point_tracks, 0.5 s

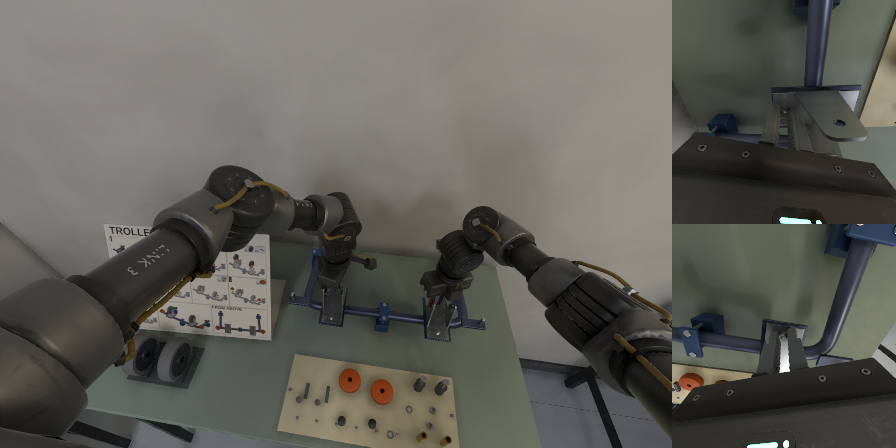R 267 202 815, 0 68 73, 97 -18 17, 12. L 0 174 843, -1 69 73, -40 67 -63, 12. Base. Camera 816, 0 -69 -73
0: (448.1, 273.9, 0.727)
1: (430.3, 300.7, 0.812)
2: (441.3, 297.9, 0.818)
10: (335.4, 260.5, 0.756)
11: (332.8, 291.3, 0.833)
12: (337.4, 282.0, 0.853)
base: (0.000, 0.000, 0.000)

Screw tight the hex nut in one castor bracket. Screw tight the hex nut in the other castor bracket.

0: (448.4, 273.7, 0.727)
1: (427.3, 300.0, 0.813)
2: (444.5, 298.2, 0.817)
10: (335.9, 260.0, 0.756)
11: (331.0, 292.5, 0.830)
12: (339.9, 279.8, 0.857)
